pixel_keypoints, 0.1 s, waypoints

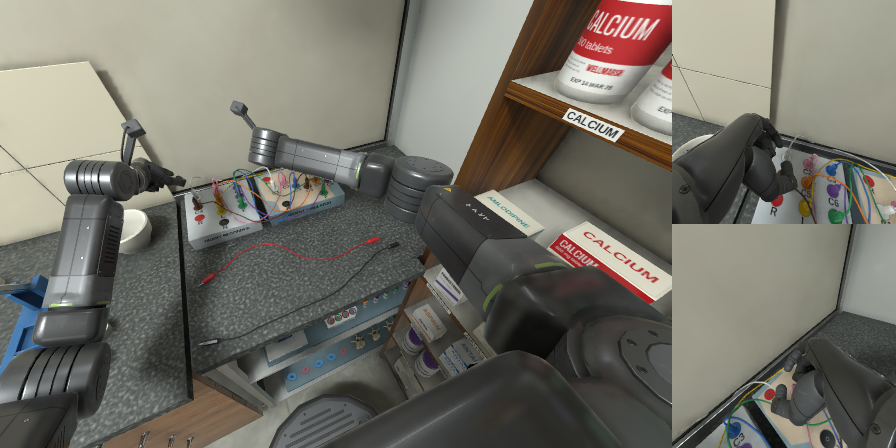R -192 -192 730, -55 18 82, 60 -60 53, 11, tips 18 29 107, 18 66 108, 6 43 74, -10 40 66, -22 40 59. L -401 -117 651, 38 7 92, 82 43 -38, 11, tips 18 -28 107, 18 -65 107, 6 -43 74, -10 -40 66, -21 -39 60. Base. Camera 571, 0 -67 -74

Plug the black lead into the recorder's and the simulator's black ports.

R452362502429398492436390494t500500500i500500500m500500500r500500500l500500499 L282411463342438464338431462t500499500i500500501m500500499r500500500l500500500 B500500500
